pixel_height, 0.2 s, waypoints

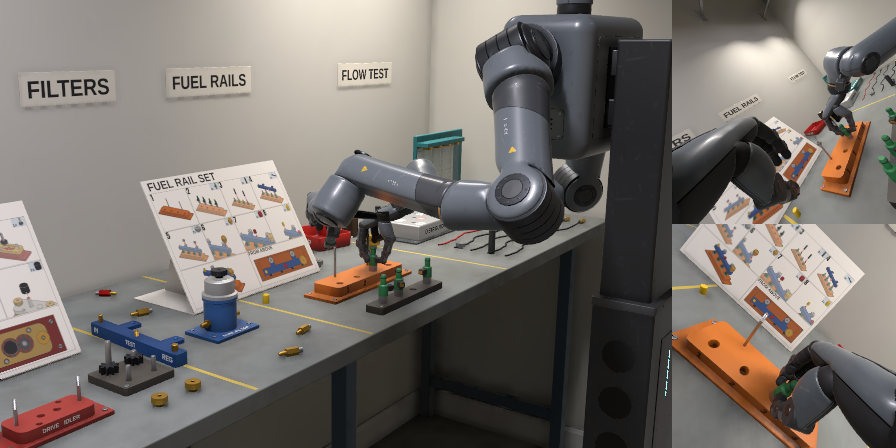R 92 479 1846, 0 100 4, -84 -2 53, 22, tips 17 27 123, 25 64 124, 6 67 124, -14 43 56. L -18 363 1581, -11 82 57, 15 58 -80, 32, tips 16 -22 124, 26 -71 125, 6 -71 125, -13 -40 67. Base. Camera 544, 0 21 98, 100 0 0

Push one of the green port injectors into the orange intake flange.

R375254069499500499485t506546476i498477490m500477489r500500500 L325232181500500500499t500500500i500500500m500500500r500500501
